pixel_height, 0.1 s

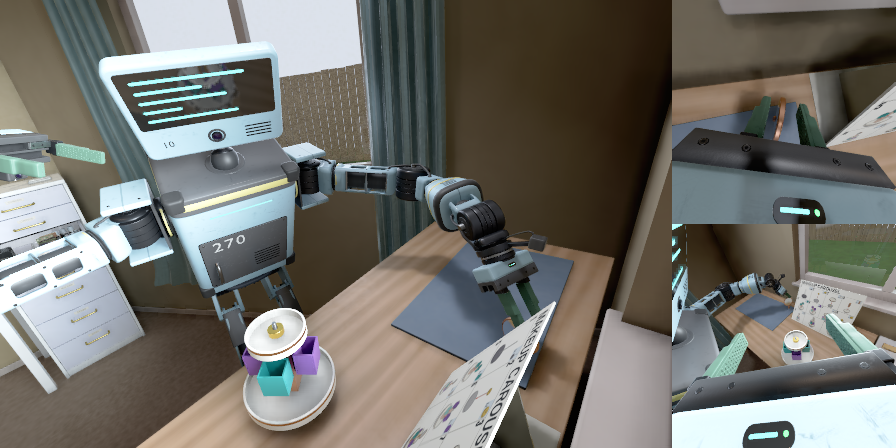R -429 43 468, 94 34 1, 3 -6 -100, 110. L 313 454 461, 25 81 -54, -91 0 -41, 37. Base. Camera 589, -6 40 91, 99 14 0

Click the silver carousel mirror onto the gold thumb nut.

L526318131500500500500 B500500500
